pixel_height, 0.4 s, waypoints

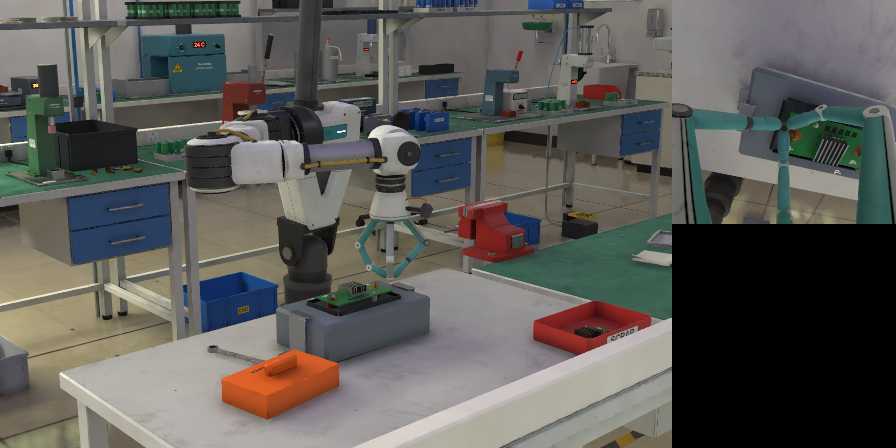R 105 575 1832, 1 100 0, -90 0 -44, 10, tips 0 -11 166, 10 6 167, -10 5 167. Base. Camera 671, 0 23 97, 100 1 0

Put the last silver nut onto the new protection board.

R374289092501472500490t500502500i497498498m504499498 B500500500
